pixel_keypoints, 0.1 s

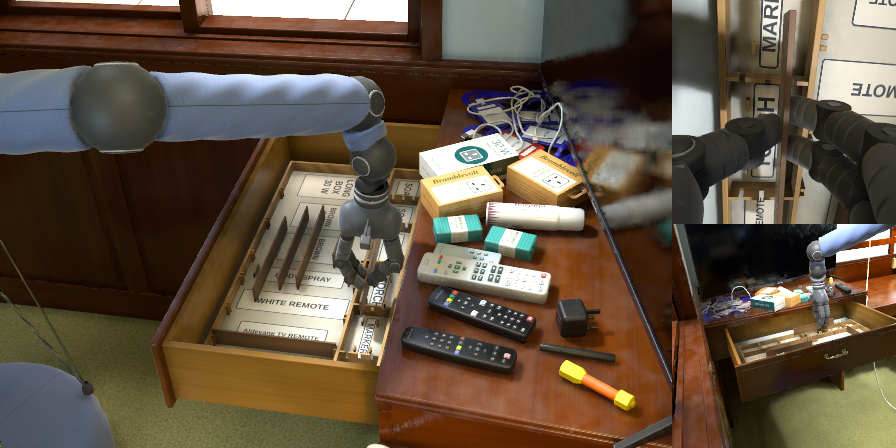R 58 96 1615, -1 78 62, -98 -13 15, 0, tips 0 -11 175, 15 9 177, -15 9 177. Base. Camera 1823, -7 -79 -61

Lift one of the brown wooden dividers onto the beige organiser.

R533503501t500535476i500472484m500470483 B500500500
